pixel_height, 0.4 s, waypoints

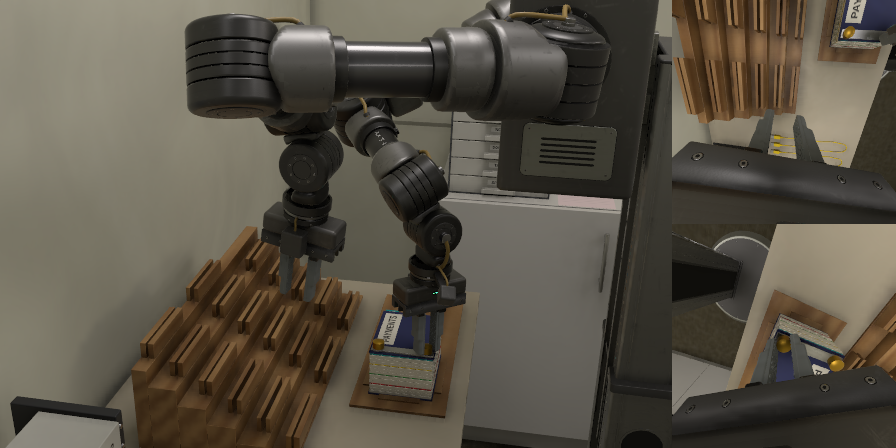R 149 722 1231, 0 100 0, -91 0 -42, 19. L -56 571 1135, -11 99 11, 92 14 -36, 28. Base. Camera 830, 0 38 92, 100 0 0

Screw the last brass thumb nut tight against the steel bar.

R426343108500603500481 L297287259 B500500500
